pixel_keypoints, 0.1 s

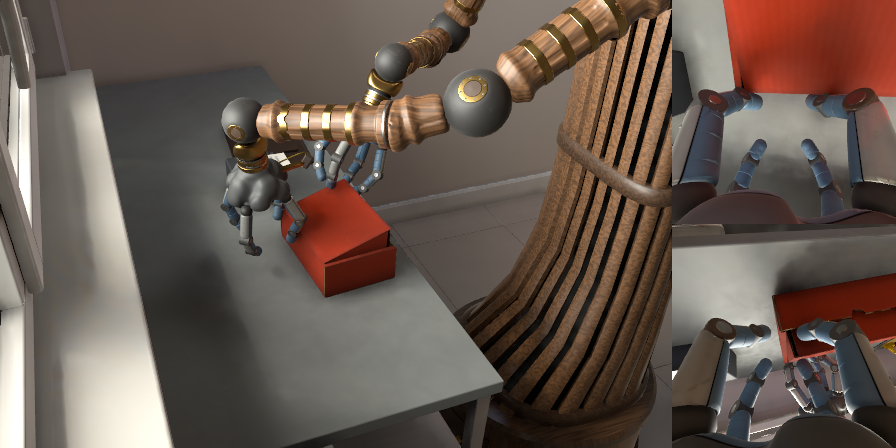R 7 -94 1540, -42 89 16, -33 2 -94, 59, tips 0 -38 179, 38 0 179, 0 41 179, -39 0 179. L -144 14 1454, 7 71 70, 94 20 -30, 87, tips 0 54 179, 53 0 179, 0 -53 179, -52 0 179. Base. Camera 1675, 0 -83 -56

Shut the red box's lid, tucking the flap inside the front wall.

R520361494510436499496439505t500499500i498501499m501497499r500500500 L422445500455517500407501501t500500500i502501500m500500500r500500500 B500500500
